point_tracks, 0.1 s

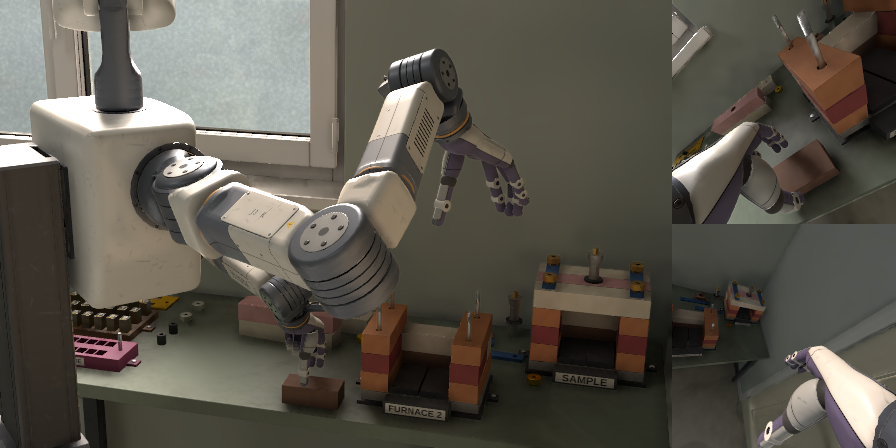R 192 -18 1415, -1 95 30, 85 -15 50, 96, tips 15 -12 123, 21 106 124, 4 106 125, -13 107 122, -28 104 102. L -49 275 1903, 0 95 30, -23 29 -93, 67, tips 15 -6 125, 23 -88 126, 6 -88 126, -10 -40 66, -22 -39 60. Base. Camera 896, 0 -95 -30
0: (475.3, 126.4, 1.379)
1: (438.3, 216.4, 1.386)
2: (502.8, 204.3, 1.444)
3: (0.015, -0.012, 0.123)
4: (0.021, 0.106, 0.124)
5: (0.004, 0.106, 0.125)
6: (-0.013, 0.107, 0.122)
7: (-0.028, 0.104, 0.102)
10: (308.9, 309.6, 1.867)
11: (303.2, 378.4, 1.863)
12: (315.1, 358.9, 1.944)
13: (0.015, -0.006, 0.125)
14: (0.023, -0.088, 0.126)
15: (0.006, -0.088, 0.126)
16: (-0.010, -0.040, 0.066)
17: (-0.022, -0.039, 0.060)
base: (0.000, 0.000, 0.000)

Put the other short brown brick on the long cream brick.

10: (309.1, 318.7, 1.871)
11: (303.3, 387.3, 1.867)
12: (315.4, 367.5, 1.947)
17: (-0.021, -0.039, 0.059)
